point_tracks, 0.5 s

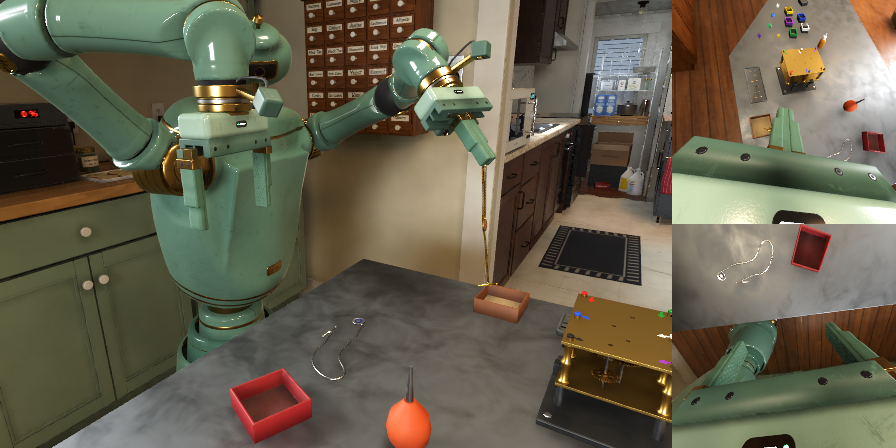R -133 -21 565, 2 95 30, -49 27 -83, 110. L 222 -102 651, 39 84 -38, -85 17 -49, 0. Camera 356, -2 -95 -30
0: (224.2, 111.2, 0.529)
1: (264.0, 195.7, 0.619)
2: (194.9, 219.7, 0.511)
10: (444.8, 96.0, 0.696)
11: (478.8, 155.4, 0.646)
12: (488.0, 154.1, 0.656)

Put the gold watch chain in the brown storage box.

0: (224.1, 111.2, 0.529)
1: (263.9, 195.8, 0.619)
2: (194.8, 219.7, 0.511)
10: (466.9, 98.0, 0.704)
11: (507.9, 153.8, 0.651)
12: (515.8, 152.5, 0.662)
